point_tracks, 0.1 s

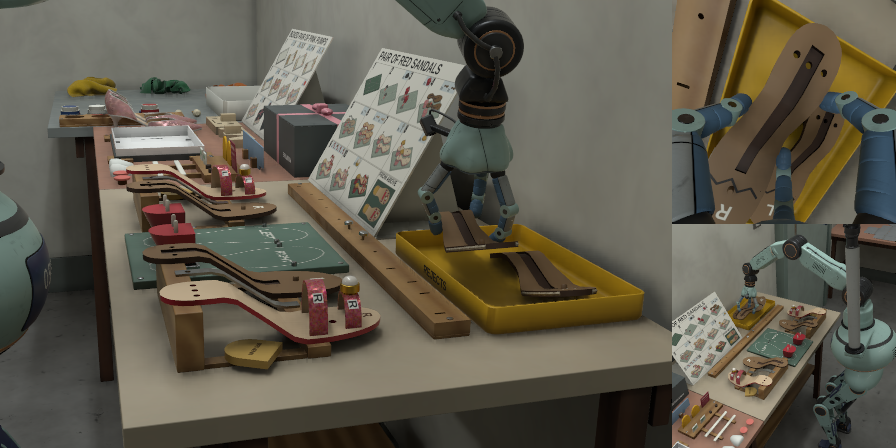R 181 -1 1162, -3 88 47, 98 -6 17, 75, tips 0 -44 146, 40 23 146, -40 23 146. Base. Camera 377, 1 -96 -27
0: (477.1, 140.4, 1.106)
1: (434.1, 224.2, 1.154)
2: (500.8, 220.3, 1.170)
3: (0.000, -0.044, 0.146)
4: (0.040, 0.023, 0.146)
5: (-0.040, 0.023, 0.146)
base: (0.000, 0.000, 0.000)

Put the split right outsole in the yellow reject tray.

0: (479.5, 143.9, 1.106)
1: (443.3, 226.9, 1.158)
2: (499.9, 223.1, 1.168)
3: (0.000, -0.039, 0.146)
4: (0.040, 0.020, 0.146)
5: (-0.041, 0.021, 0.146)
